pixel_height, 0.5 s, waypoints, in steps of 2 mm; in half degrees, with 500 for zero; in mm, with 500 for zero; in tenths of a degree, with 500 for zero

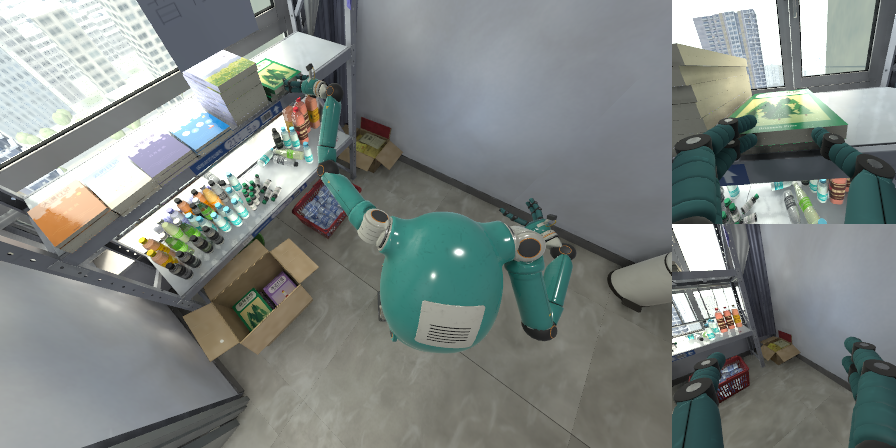R 723 899 560, -32 7 95, 95 9 31, 126, tips 0 -75 146, 12 74 147, -12 74 147. L -233 552 1040, -79 5 61, 61 15 78, 60, tips 0 39 145, 12 -38 146, -12 -38 146. Base. Camera 1692, -7 87 49, 100 8 0

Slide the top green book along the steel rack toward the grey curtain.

R516206397501500500500 L286077570500500501501t500500500i500500500m500500500 B499500501
